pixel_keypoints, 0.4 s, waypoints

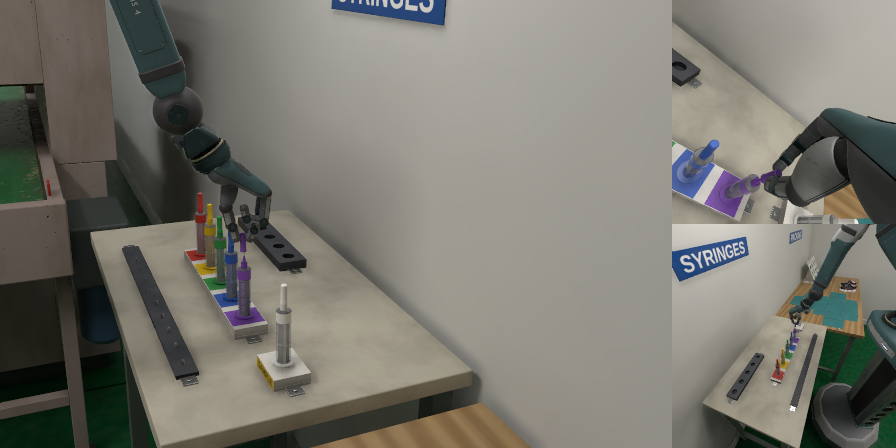R -155 18 1162, -9 95 31, 96 0 27, 1, tips 15 34 124, 16 56 125, 6 44 70. Base. Camera 597, 3 -94 -34

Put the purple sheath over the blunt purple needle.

R412426505404528505413528504t500502500i500497499m500500500 B500500500
